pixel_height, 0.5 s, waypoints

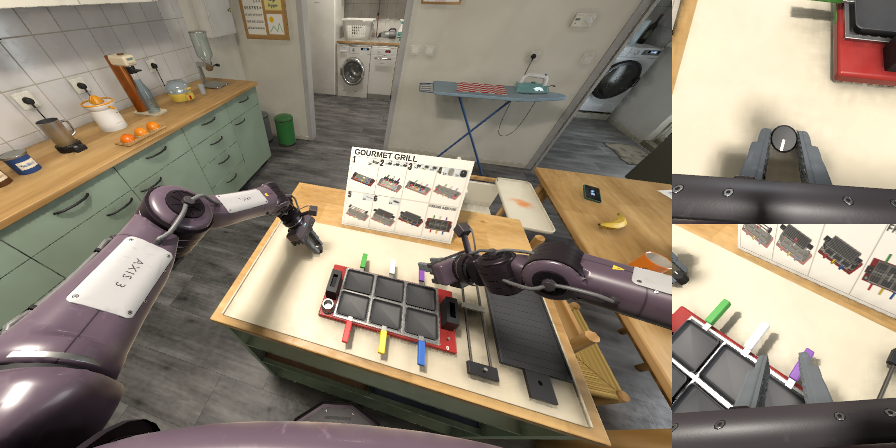R 254 521 346, -24 76 60, 93 0 38, 30. L -68 634 495, 51 85 -14, -26 0 -96, 26. Base. Head 3 46. Camera 665, 0 72 69, 100 0 0

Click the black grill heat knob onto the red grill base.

R427263144 L316246030500500500474 B500500500 E505500
